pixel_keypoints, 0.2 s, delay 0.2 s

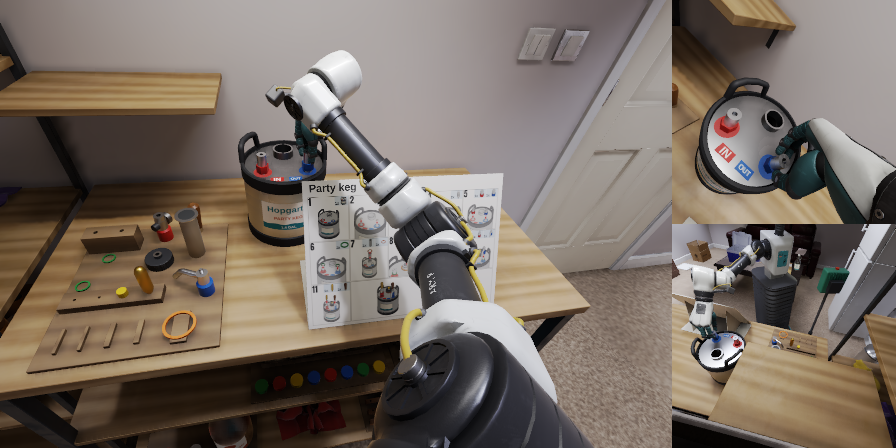R -63 -160 748, -5 75 65, -37 -62 69, 22, tips 14 28 124, 24 65 125, 6 65 125, -9 40 58, -22 40 53. Base. Head -56 38. Camera 609, 7 -75 -65

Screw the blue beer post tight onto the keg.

R472315499478396512465390486t501504500i500496500m500496500r499500508l501499507 B500500500
